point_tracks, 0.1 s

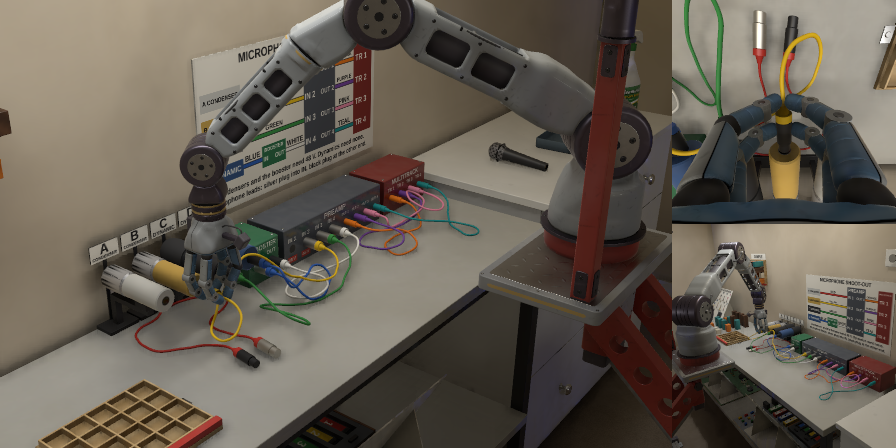R -216 122 1575, 1 92 40, -62 32 -72, 1, tips 19 -9 147, 18 8 146, -18 14 146, -18 -15 146. Base. Camera 866, 0 -91 -41
0: (209.6, 229.9, 1.526)
1: (218.6, 288.7, 1.582)
2: (210.2, 293.1, 1.567)
3: (0.019, -0.009, 0.147)
4: (0.018, 0.008, 0.146)
5: (-0.018, 0.014, 0.146)
6: (-0.018, -0.015, 0.146)
base: (0.000, 0.000, 0.000)

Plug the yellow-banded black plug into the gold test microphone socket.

0: (207.2, 228.9, 1.530)
1: (215.9, 287.7, 1.585)
2: (207.9, 292.0, 1.571)
3: (0.019, 0.013, 0.135)
4: (0.018, -0.024, 0.126)
5: (-0.018, -0.017, 0.129)
6: (-0.018, 0.015, 0.130)
